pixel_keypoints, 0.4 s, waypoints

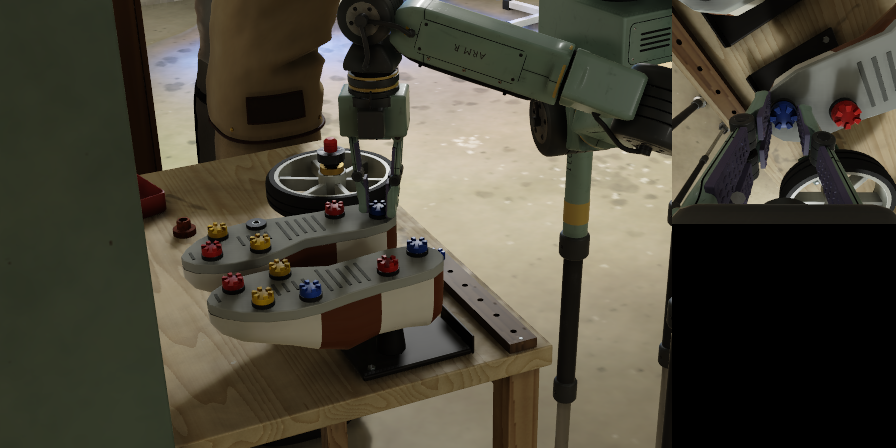R 54 -34 1450, 5 90 43, -99 -2 15, 23. Base. Camera 756, -5 -90 -44

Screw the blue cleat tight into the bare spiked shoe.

R538329500549466493533452509 B500500500
